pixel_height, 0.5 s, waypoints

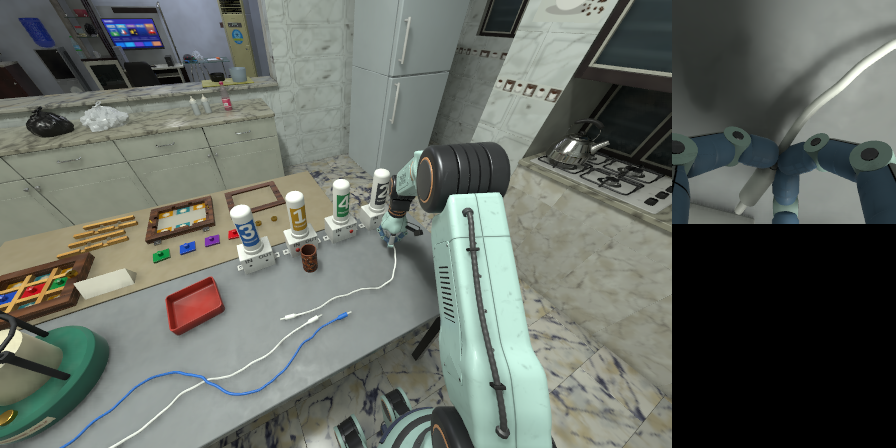R 205 636 574, 0 100 -1, -96 0 -29, 1, tips 0 -13 132, 2 3 132, -8 6 131. Base. Camera 678, 0 68 73, 100 0 0

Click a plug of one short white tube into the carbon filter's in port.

R386238032501471500499t500512492i484489486m511492489 B500500500
